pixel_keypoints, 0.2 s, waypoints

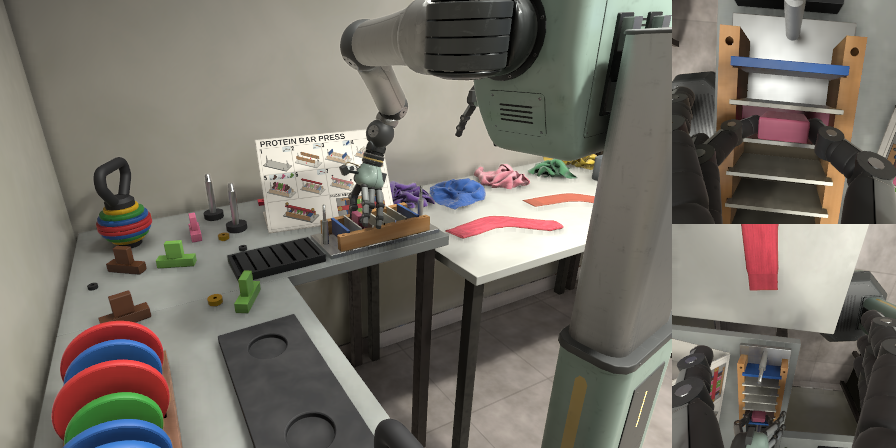R 419 -258 1287, 4 92 40, 59 30 -75, 126, tips 0 -75 145, 23 74 147, 0 74 147, -23 74 147. L 63 -25 1247, -25 95 19, -43 -28 86, 35, tips 0 27 144, 23 -82 144, 0 -26 146, -23 -78 145. Base. Camera 548, -4 -92 -39

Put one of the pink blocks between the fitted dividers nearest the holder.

R645303500i500500500m500500500r500500500 L532424500515481503527490497t500501500i500500500m500500501r500500500 B500500500
